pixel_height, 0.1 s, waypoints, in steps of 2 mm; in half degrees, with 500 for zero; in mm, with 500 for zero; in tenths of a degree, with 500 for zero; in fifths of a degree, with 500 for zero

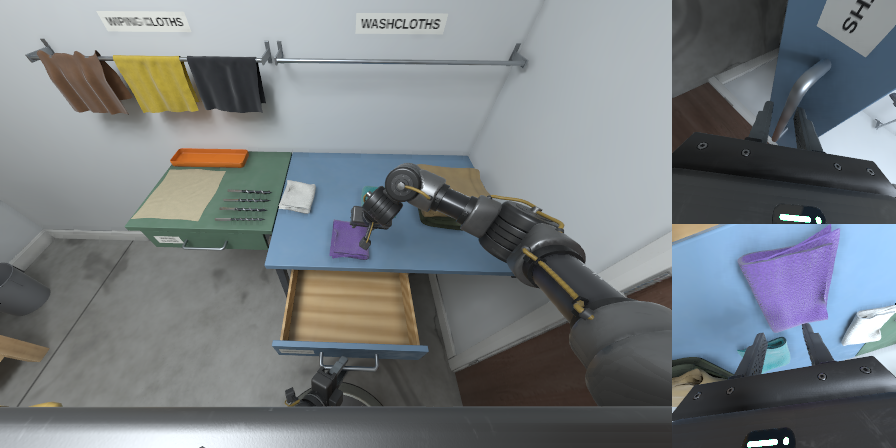R 88 603 494, -11 89 44, -99 -14 4, 50. L 20 790 129, 52 49 70, 1 -82 57, 30. Base. Head 0 50. Camera 1504, 0 77 64, 100 0 0

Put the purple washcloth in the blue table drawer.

R364224449495499503500 L341368357500500501500 B500500500 E501500
